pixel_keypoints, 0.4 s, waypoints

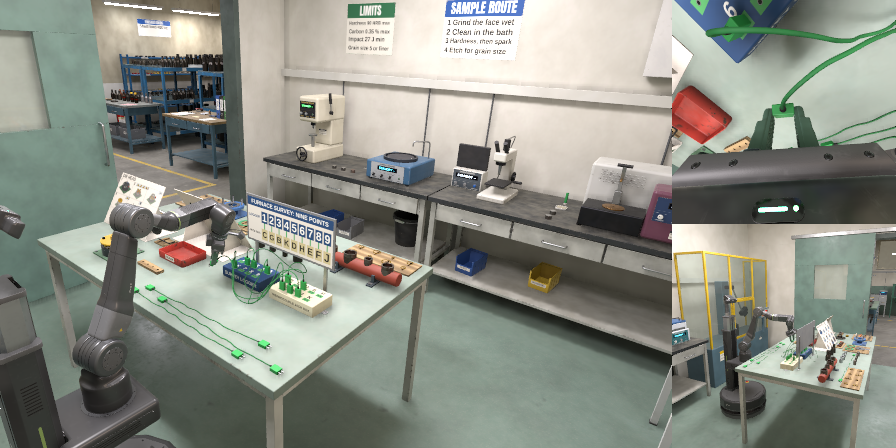R -508 146 1822, -31 80 51, 24 59 -77, 24. Base. Camera 948, 4 -93 -36

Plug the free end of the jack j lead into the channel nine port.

R388511489392543490394547501
